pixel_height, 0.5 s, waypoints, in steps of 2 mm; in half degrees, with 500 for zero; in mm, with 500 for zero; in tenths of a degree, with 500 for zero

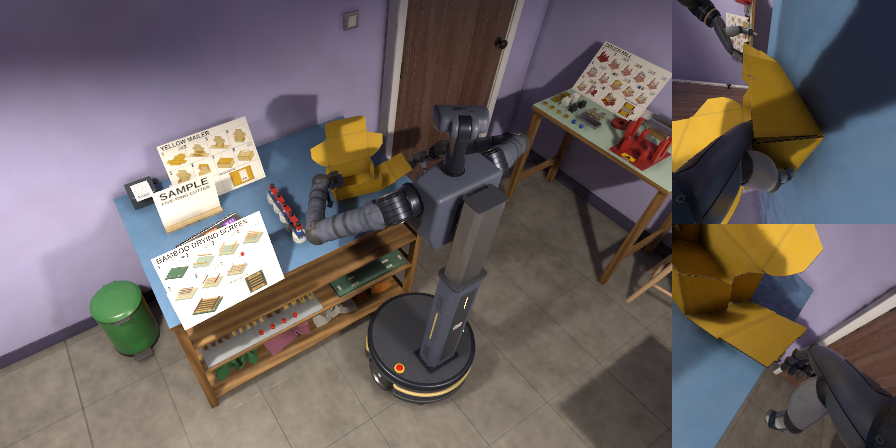R 390 1533 1742, -1 100 -1, -60 1 80, 62, tips 15 8 124, 21 85 125, 4 85 125, -12 87 121, -27 88 109. L -19 1549 1652, -26 77 58, -91 0 -42, 6, tips 13 -37 125, 21 -57 125, 4 -59 125, -13 -59 122, -27 -59 109. Base. Camera 2397, 0 74 67, 100 0 0

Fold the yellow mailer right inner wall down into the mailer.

R407164457505482505501t500499500i500501500m500500500r500500500l500500499 L331186421501500500494t502492498i500503499m500501499r500501500l500501500 B500500500
